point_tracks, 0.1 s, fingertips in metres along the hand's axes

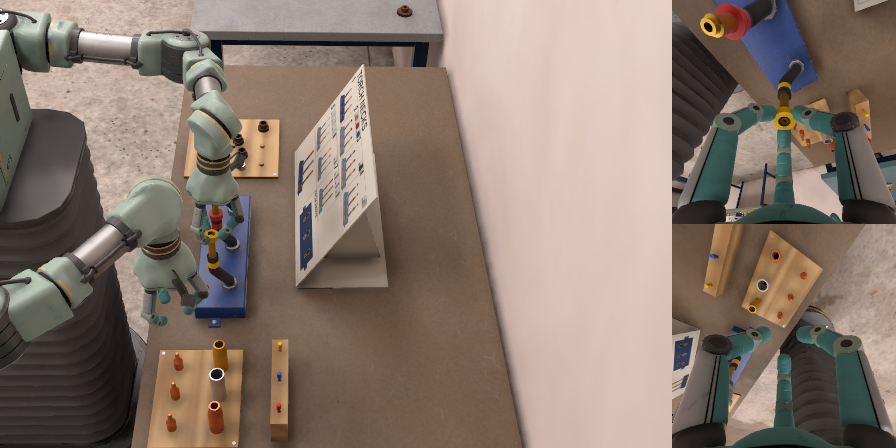R -270 137 1405, -4 69 72, -100 0 -5, 34, tips 0 -26 147, 22 13 146, -22 13 146. L -236 16 1619, -11 79 60, 99 6 11, 22, tips 0 19 146, 16 -9 146, -17 -9 146. Base. Camera 1375, 3 -69 -72
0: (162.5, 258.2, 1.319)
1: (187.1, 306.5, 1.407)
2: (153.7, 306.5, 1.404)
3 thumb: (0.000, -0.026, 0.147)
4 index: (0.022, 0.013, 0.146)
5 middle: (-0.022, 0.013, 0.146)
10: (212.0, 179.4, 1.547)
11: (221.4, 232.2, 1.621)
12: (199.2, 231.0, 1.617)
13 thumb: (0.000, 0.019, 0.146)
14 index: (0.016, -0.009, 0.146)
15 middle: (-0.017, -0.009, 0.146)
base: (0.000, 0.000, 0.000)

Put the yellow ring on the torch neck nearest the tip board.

0: (162.5, 258.1, 1.319)
1: (187.1, 306.5, 1.407)
2: (153.7, 306.5, 1.404)
3 thumb: (0.000, -0.025, 0.146)
4 index: (0.022, 0.012, 0.146)
10: (211.5, 180.7, 1.547)
11: (217.1, 233.3, 1.620)
12: (202.7, 232.5, 1.617)
13 thumb: (0.000, 0.011, 0.143)
14 index: (0.005, -0.004, 0.141)
15 middle: (-0.007, -0.004, 0.141)
